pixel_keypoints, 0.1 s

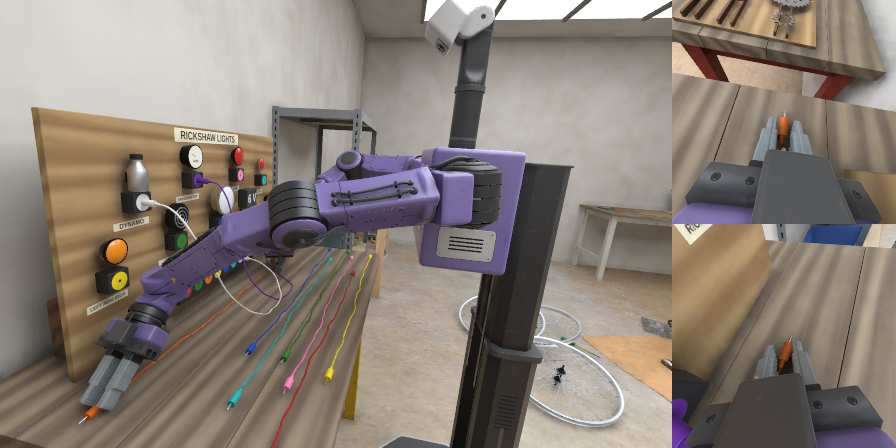R -224 132 1233, -26 45 85, 95 -1 30, 25. L -383 284 525, -20 78 -59, -98 -10 20, 22. Base. Camera 435, 6 -97 -22

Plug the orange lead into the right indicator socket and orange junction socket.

R444532500435551500447550500 L306653500 B500500500
